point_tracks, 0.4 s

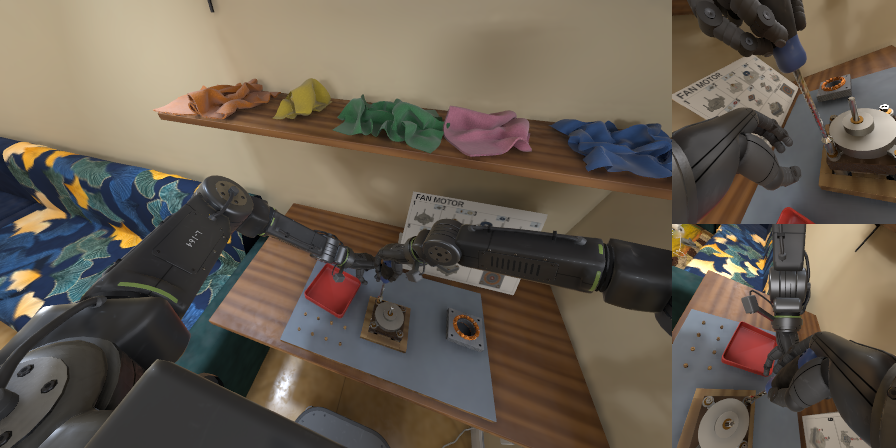R 131 132 586, -2 79 62, -67 -47 58, 19, tips 12 23 104, 20 52 106, 5 58 105, -8 36 46, -18 35 43. L 111 176 709, 28 78 55, -93 37 -5, 26, tips 12 -20 104, 20 -59 106, 5 -58 105, -8 -34 55, -18 -33 50. Base. Camera 756, 0 -70 -71
0: (393.4, 239.6, 0.512)
1: (391.0, 278.2, 0.575)
2: (379.2, 269.3, 0.597)
3: (0.012, 0.023, 0.104)
4: (0.020, 0.052, 0.106)
5: (0.005, 0.058, 0.105)
6: (-0.008, 0.036, 0.046)
7: (-0.018, 0.035, 0.043)
10: (362.0, 251.7, 0.643)
11: (363.5, 281.5, 0.708)
12: (376.8, 276.0, 0.711)
13: (0.012, -0.020, 0.104)
14: (0.020, -0.059, 0.106)
15: (0.005, -0.058, 0.105)
16: (-0.008, -0.034, 0.055)
17: (-0.018, -0.033, 0.050)
base: (0.000, 0.000, 0.000)

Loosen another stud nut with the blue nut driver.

0: (389.4, 241.9, 0.510)
1: (390.7, 273.5, 0.588)
2: (382.0, 275.5, 0.586)
3: (0.012, 0.031, 0.102)
5: (0.005, 0.050, 0.103)
6: (-0.009, 0.035, 0.047)
10: (362.0, 251.6, 0.643)
11: (363.6, 281.4, 0.709)
12: (376.9, 275.9, 0.711)
14: (0.020, -0.059, 0.105)
15: (0.005, -0.059, 0.105)
16: (-0.008, -0.034, 0.056)
17: (-0.018, -0.033, 0.049)
